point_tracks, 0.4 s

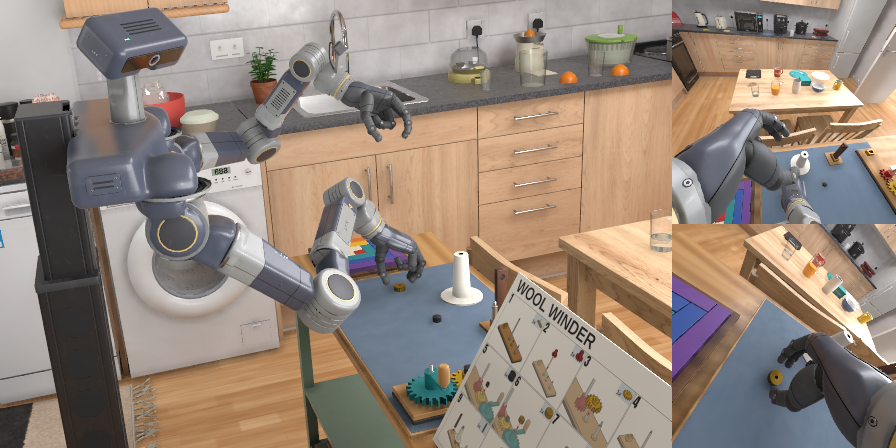R 138 117 1783, 7 93 35, 98 -14 17, 40, tips 15 19 124, 24 74 126, 7 75 125, -10 40 66, -21 39 59. L 117 -191 1699, 33 90 -30, -90 21 -37, 50, tips 15 -15 124, 24 -79 125, 6 -80 125, -10 -40 66, -22 -39 59. Base. Camera 782, -7 -93 -35
0: (395.4, 225.4, 1.740)
1: (384.5, 278.1, 1.778)
2: (410.8, 274.1, 1.788)
3: (0.015, 0.019, 0.124)
4: (0.024, 0.074, 0.126)
5: (0.007, 0.075, 0.125)
6: (-0.010, 0.040, 0.066)
7: (-0.021, 0.039, 0.059)
10: (371.0, 83.8, 1.735)
11: (375.9, 134.9, 1.686)
12: (405.1, 129.3, 1.712)
13: (0.015, -0.015, 0.124)
14: (0.024, -0.079, 0.125)
15: (0.006, -0.080, 0.125)
16: (-0.010, -0.040, 0.066)
17: (-0.022, -0.039, 0.059)
base: (0.000, 0.000, 0.000)

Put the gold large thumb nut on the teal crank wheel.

0: (395.5, 232.3, 1.746)
1: (387.9, 284.3, 1.785)
2: (407.7, 281.2, 1.792)
3: (0.015, 0.026, 0.124)
4: (0.024, 0.065, 0.126)
5: (0.007, 0.066, 0.125)
7: (-0.022, 0.039, 0.059)
10: (371.0, 83.8, 1.734)
11: (375.8, 134.9, 1.686)
12: (405.0, 129.3, 1.712)
17: (-0.021, -0.039, 0.059)
